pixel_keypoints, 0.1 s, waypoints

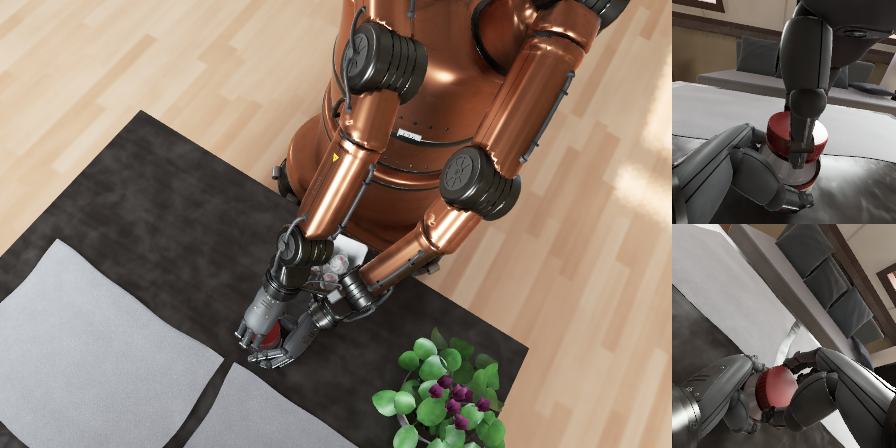R -125 189 1048, -12 40 91, -61 70 -38, 49, tips 8 12 104, 20 72 105, 5 74 105, -10 69 103. L -142 214 1097, -89 4 45, 16 -90 40, 62, tips 11 -2 104, 18 -81 107, 5 -73 106, -11 -75 103. Camera 1597, 12 -39 -91

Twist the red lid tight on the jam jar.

R429630502440638499419670505t515546480i497473495m499482496r500493499 L481672505429642501421695506t505451488i498516501m500513498r501505500
